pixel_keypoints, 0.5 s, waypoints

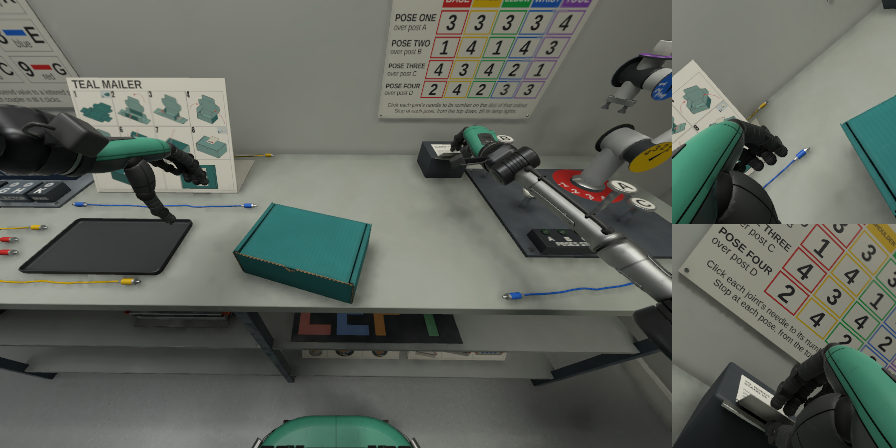R 350 -212 657, 1 5 100, 0 -100 5, 10, tips 15 32 124, 21 56 124, 4 59 124, -12 55 122, -27 57 110. L -263 -48 390, 11 61 79, -21 79 -58, 76, tips 15 -1 125, 21 -93 126, 4 -92 125, -12 -93 121, -28 -94 107. Base. Head 0 36. Camera 415, 0 -70 -71

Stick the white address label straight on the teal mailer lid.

R646326484620367488619357487t501508498i500498500m500498500r500498500l500498500 L292362503330491498365429506t500500500i500500500m500500500r500500500l500501500 B500500500
